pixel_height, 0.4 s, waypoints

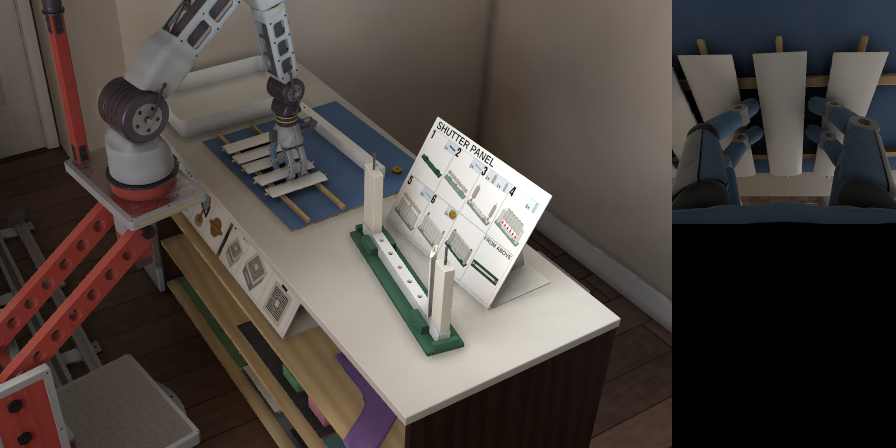R -137 1375 2168, 0 100 0, 53 0 -85, 54, tips 19 -35 147, 18 35 147, -18 34 146, -18 -35 147. Base. Camera 1404, 0 58 81, 100 0 0

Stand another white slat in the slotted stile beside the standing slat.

R288168029500500500481t500509499i500488499m500488499r500512499 B500500500
